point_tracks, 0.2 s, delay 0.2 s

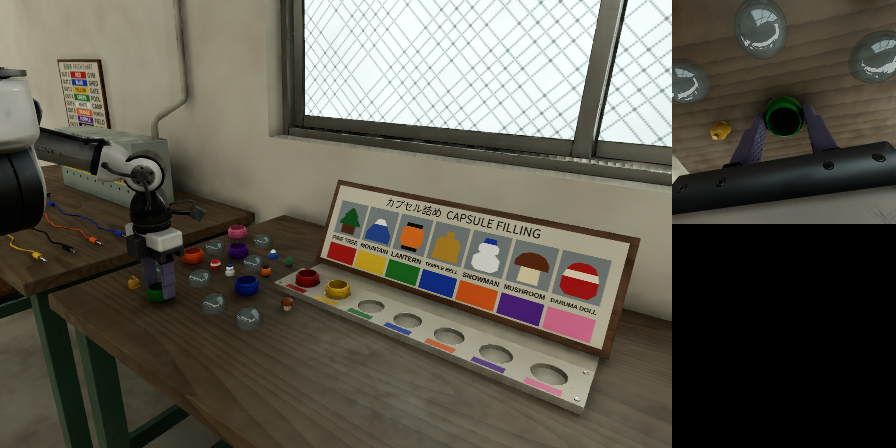R -333 120 825, -2 94 33, 80 21 -56, 45. Base. Camera 416, 2 -94 -33
0: (151.7, 226.7, 0.785)
1: (149.7, 281.3, 0.843)
2: (169.4, 291.4, 0.807)
base: (0.000, 0.000, 0.000)

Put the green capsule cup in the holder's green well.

0: (155.3, 211.1, 0.774)
1: (153.6, 267.8, 0.831)
2: (172.5, 276.9, 0.797)
